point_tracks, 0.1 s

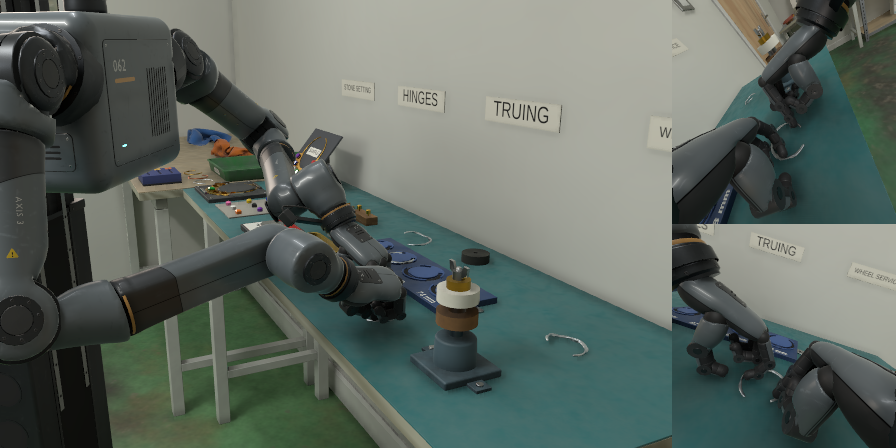R 66 148 1017, 11 74 67, 92 -33 22, 0, tips 23 43 81, 23 46 123, 6 44 75, -13 40 67. L 45 135 1097, 2 97 26, -80 -14 59, 10, tips 17 -30 109, 26 -67 111, 6 -44 75, -13 -40 67. Camera 433, -1 -96 -27
0: (371.0, 263.4, 0.937)
1: (370.5, 318.2, 1.015)
2: (381.9, 313.7, 1.019)
3: (0.023, 0.043, 0.081)
4: (0.023, 0.046, 0.123)
5: (0.006, 0.044, 0.075)
6: (-0.013, 0.040, 0.067)
10: (360.6, 234.8, 1.065)
11: (354.3, 300.1, 1.105)
12: (368.4, 303.9, 1.088)
13: (0.017, -0.030, 0.109)
14: (0.026, -0.067, 0.111)
15: (0.006, -0.044, 0.075)
16: (-0.013, -0.040, 0.067)

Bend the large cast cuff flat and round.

0: (372.9, 272.9, 0.942)
1: (371.0, 327.9, 1.018)
2: (382.4, 323.6, 1.023)
3: (0.024, 0.044, 0.080)
4: (0.023, 0.051, 0.125)
6: (-0.013, 0.041, 0.066)
10: (362.3, 237.2, 1.076)
11: (357.6, 302.1, 1.114)
12: (367.1, 304.7, 1.103)
13: (0.017, -0.030, 0.108)
14: (0.025, -0.057, 0.108)
